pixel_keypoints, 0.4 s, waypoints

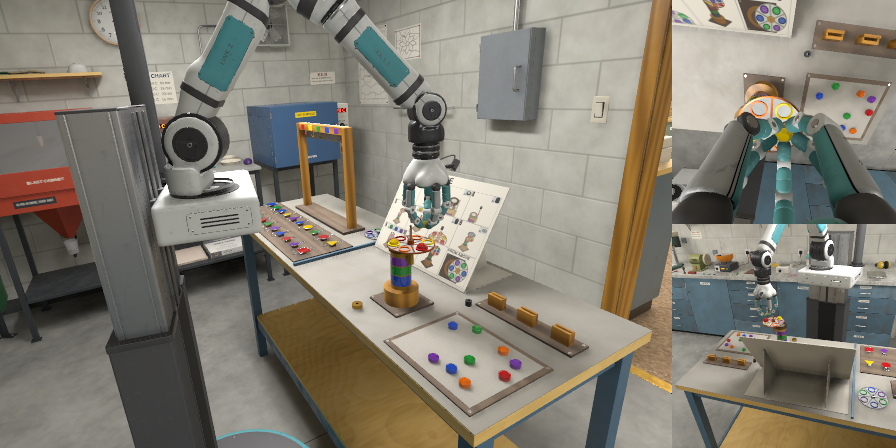R 209 -8 941, 6 95 32, -34 32 -89, 17, tips 0 -16 146, 16 -5 146, 10 14 146, -10 13 146, -15 -5 146. Base. Camera 535, -6 -95 -32

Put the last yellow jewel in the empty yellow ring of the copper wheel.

R590443519591514515588521522t500499500i501500500m500501500r500501500l499500500 B500499500
